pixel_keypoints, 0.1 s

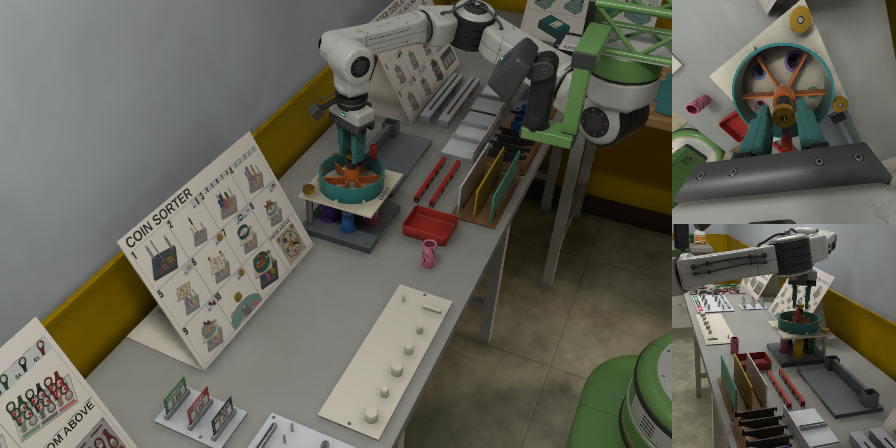R 34 -158 1655, 1 78 62, -65 -46 60, 32. Base. Camera 1098, -1 -78 -62

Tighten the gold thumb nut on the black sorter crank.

R514322500525396505504390495 B500500500
